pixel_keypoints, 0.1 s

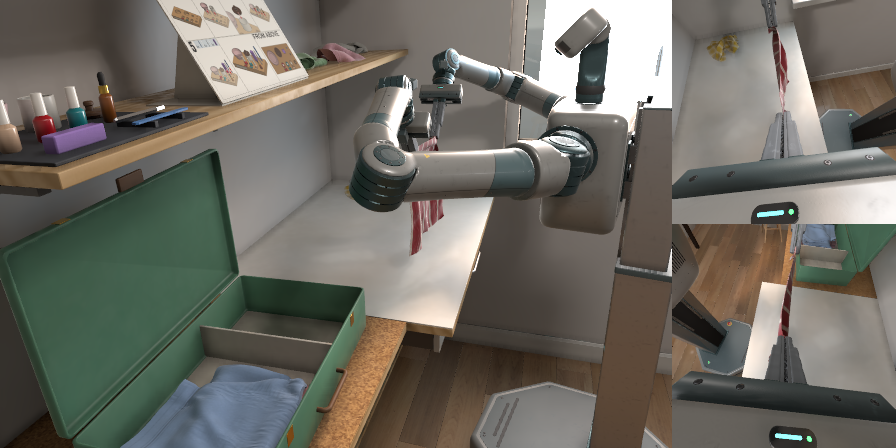R 307 -280 1618, -20 95 -25, -92 -9 37, 2. L 208 -179 1397, 29 47 83, 92 9 -38, 2. Base. Camera 738, -7 -92 -38

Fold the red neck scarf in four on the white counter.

R601313499598364500594364498 L568357496578399498574398496
